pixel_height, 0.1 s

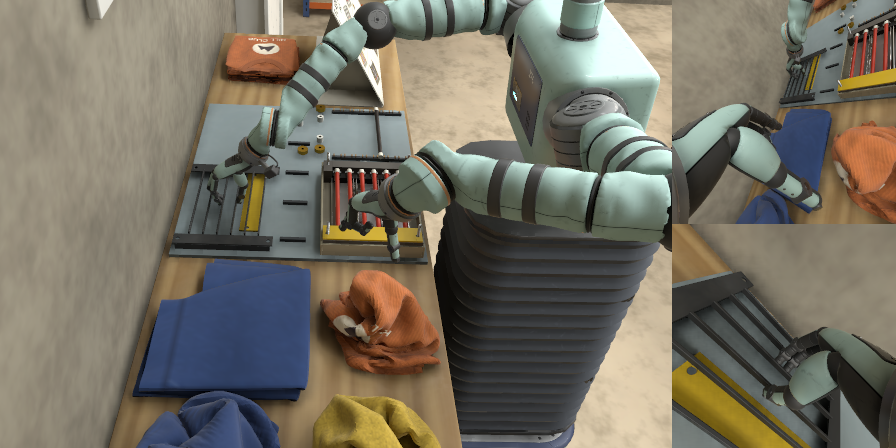R -187 894 1100, 0 100 0, -100 0 0, 25, tips 13 20 104, 20 58 105, 5 58 105. L 80 666 733, 0 100 0, 77 0 -64, 60, tips 13 11 103, 13 -89 104, 5 -36 62. Base. Camera 927, 3 66 75, 100 -5 0

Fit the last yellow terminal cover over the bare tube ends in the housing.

R229195040500500500485t503527490i498486496m500487495 L360236250500497500489t500491500i500509499m500500500 B500500500
